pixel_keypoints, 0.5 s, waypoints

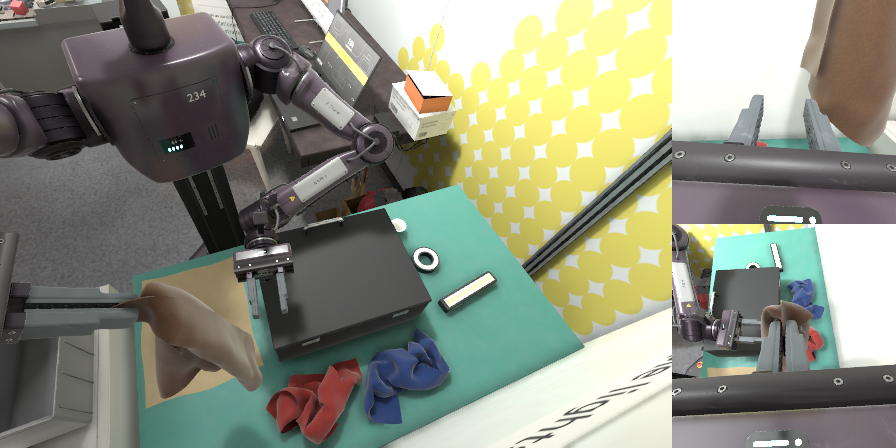R -190 76 288, 68 17 72, 36 78 -52, 3. L -121 154 598, 23 80 -55, -97 15 -18, 40. Base. Camera 848, 6 -58 -82

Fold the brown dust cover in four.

R102636498283614495284643503 L426572467421667465452656467 B500500500
